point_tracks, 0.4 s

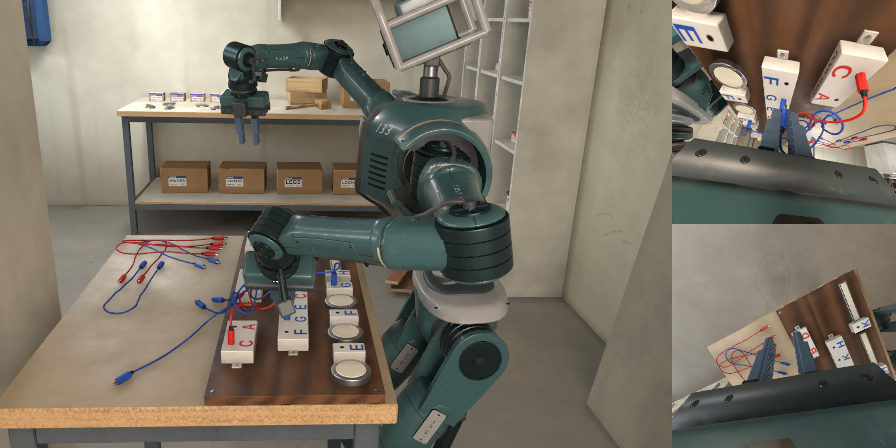R -216 -212 1553, 3 84 55, 98 9 -18, 26. L -90 130 1074, 0 56 83, -100 -4 2, 11. Base. Camera 1432, 3 -95 -31
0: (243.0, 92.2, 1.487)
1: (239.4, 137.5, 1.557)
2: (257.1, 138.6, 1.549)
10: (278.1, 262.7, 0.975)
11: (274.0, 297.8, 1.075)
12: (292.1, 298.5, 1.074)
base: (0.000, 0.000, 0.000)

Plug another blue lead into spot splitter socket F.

0: (242.9, 92.3, 1.488)
1: (239.4, 137.5, 1.558)
2: (257.0, 138.6, 1.549)
10: (279.7, 278.0, 0.983)
11: (276.3, 311.0, 1.083)
12: (291.9, 311.6, 1.082)
